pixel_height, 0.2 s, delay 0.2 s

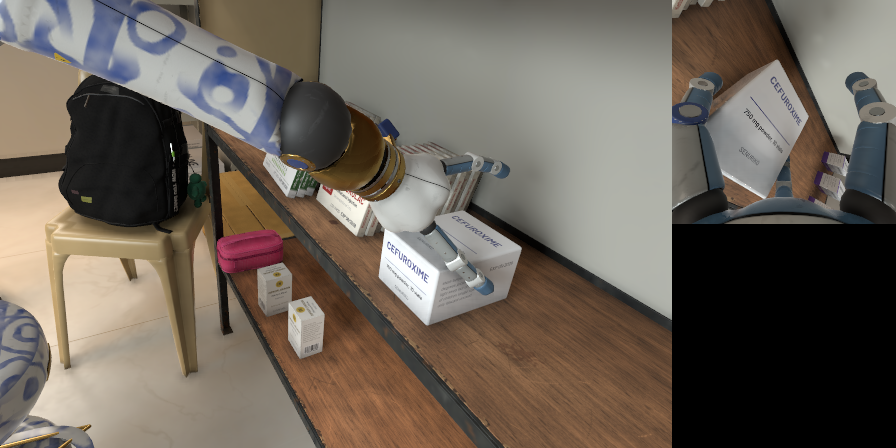R 167 256 474, 73 56 39, 66 -43 -62, 142, tips 0 -80 146, 69 40 147, -71 41 147. Camera 732, 3 48 87, 100 -6 0

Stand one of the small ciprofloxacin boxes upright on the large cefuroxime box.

R421211503497499501481t500516500i482489500m499500500
